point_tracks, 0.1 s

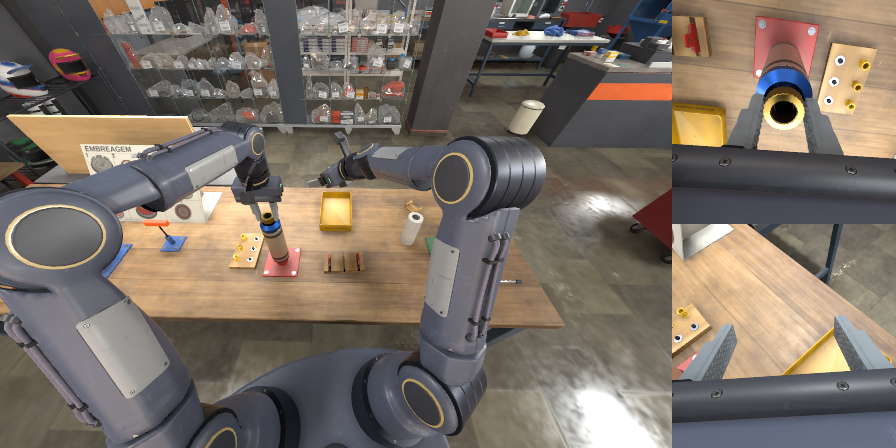R -47 -155 734, -62 0 79, 64 -58 50, 90. L -191 -22 624, 0 66 75, -100 2 -1, 36. Base. Head -12 49. Camera 1498, 0 -66 -75
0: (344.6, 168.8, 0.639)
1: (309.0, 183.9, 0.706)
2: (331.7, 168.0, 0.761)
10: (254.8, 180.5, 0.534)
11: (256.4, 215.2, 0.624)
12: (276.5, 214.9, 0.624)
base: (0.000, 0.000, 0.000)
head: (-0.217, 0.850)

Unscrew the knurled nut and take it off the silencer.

10: (254.6, 179.7, 0.532)
11: (258.0, 217.3, 0.615)
12: (274.3, 211.6, 0.630)
head: (-0.215, 0.849)
